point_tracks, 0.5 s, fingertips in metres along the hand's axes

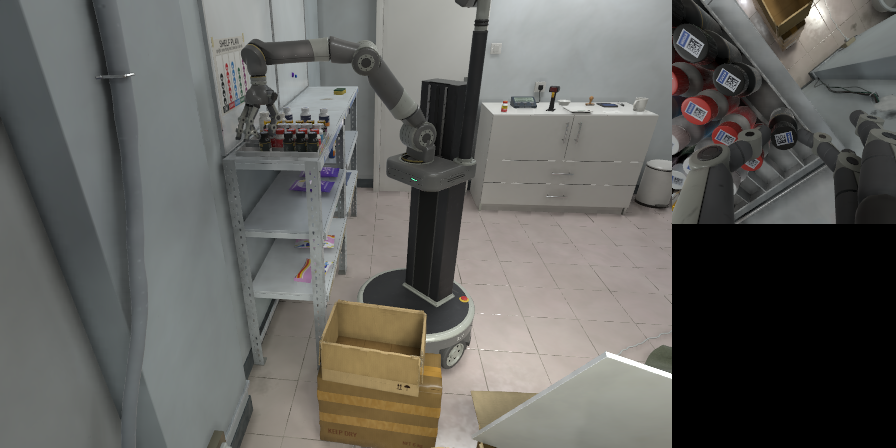R -279 -356 1578, 4 92 40, -75 29 -59, 33, tips 0 -29 176, 30 94 176, 0 27 178, -30 95 177. Base. Camera 1577, -3 -89 -46
0: (259.6, 98.9, 1.530)
1: (268.8, 130.0, 1.593)
2: (257.1, 132.1, 1.562)
3 thumb: (0.000, -0.029, 0.176)
4 index: (0.030, 0.094, 0.176)
5 middle: (0.000, 0.027, 0.178)
6 ring: (-0.030, 0.095, 0.177)
base: (0.000, 0.000, 0.000)

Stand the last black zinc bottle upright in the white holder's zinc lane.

0: (259.5, 98.9, 1.530)
1: (269.7, 129.8, 1.595)
2: (256.3, 132.2, 1.560)
3 thumb: (0.000, -0.032, 0.176)
4 index: (0.030, 0.112, 0.167)
5 middle: (0.000, 0.030, 0.178)
6 ring: (-0.030, 0.113, 0.167)
